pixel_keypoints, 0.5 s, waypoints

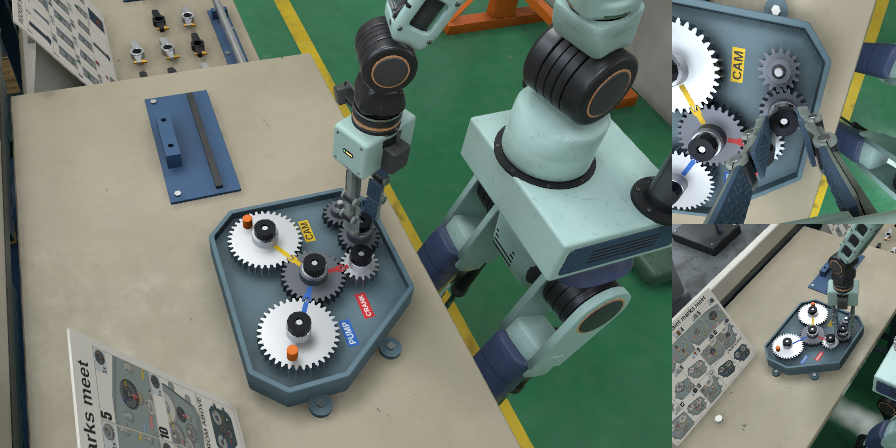R 39 -16 980, -7 65 76, 71 -50 49, 31. Base. Camera 828, 7 -65 -75

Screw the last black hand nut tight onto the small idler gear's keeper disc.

R534395500516493503534474497 B500500500
